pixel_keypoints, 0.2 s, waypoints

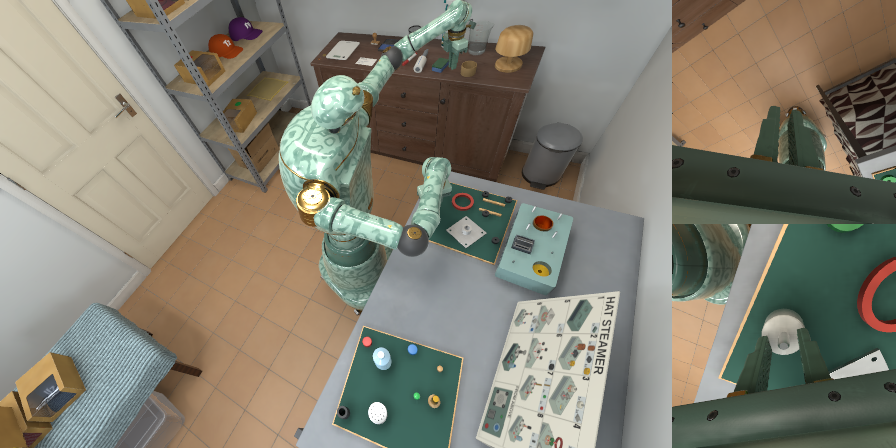R 371 -67 1208, 19 55 82, 97 -26 -5, 29. L 512 -698 1377, 19 54 82, 33 75 -57, 11. Base. Camera 1072, -19 -55 -81

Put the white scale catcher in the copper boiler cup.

R597443501588475501601470501 L618220500 B500500500
